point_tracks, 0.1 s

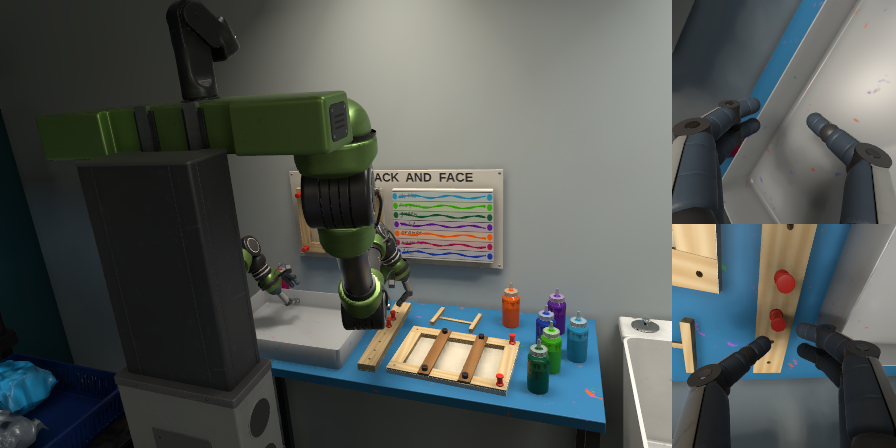R 172 238 1581, -2 88 47, -99 -8 10, 25, tips 0 -22 145, 12 20 147, -12 20 146. L -137 224 1706, 58 39 71, 19 79 -59, 46, tips 0 32 145, 12 -31 147, -12 -31 147. Base. Camera 805, -10 -95 -30
0: (394.0, 267.6, 1.524)
1: (398.3, 301.1, 1.578)
2: (383.7, 299.7, 1.583)
3: (0.000, -0.022, 0.145)
4: (0.012, 0.020, 0.147)
5: (-0.012, 0.020, 0.146)
10: (269.2, 279.2, 1.620)
11: (295.0, 299.2, 1.686)
12: (292.1, 282.0, 1.725)
13: (0.000, 0.032, 0.145)
14: (0.012, -0.031, 0.147)
15: (-0.012, -0.031, 0.147)
base: (0.000, 0.000, 0.000)

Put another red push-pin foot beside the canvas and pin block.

0: (395.0, 273.6, 1.529)
1: (399.3, 306.9, 1.584)
2: (384.6, 305.4, 1.588)
3: (0.000, -0.022, 0.146)
4: (0.012, 0.021, 0.147)
10: (269.3, 279.2, 1.620)
11: (295.1, 299.2, 1.686)
12: (292.2, 282.0, 1.725)
14: (0.012, -0.031, 0.146)
15: (-0.012, -0.031, 0.146)
